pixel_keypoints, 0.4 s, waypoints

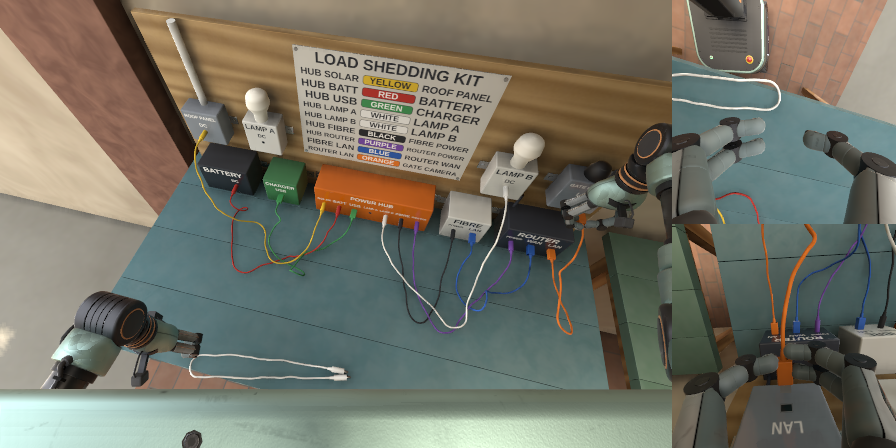R 536 3 730, -2 54 84, -97 -21 12, 7, tips 0 -14 129, 12 8 130, -12 14 130. L -340 266 705, 0 52 85, -100 0 0, 36, tips 0 27 129, 12 -26 130, -12 -26 130. Base. Head 0 58. Camera 816, 0 -52 -85

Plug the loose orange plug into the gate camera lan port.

R781451498746503499736500498t500519487i500485491m500484491 L313666498325686499354686499t500500500i500500500m500499500 B500500500 E499499
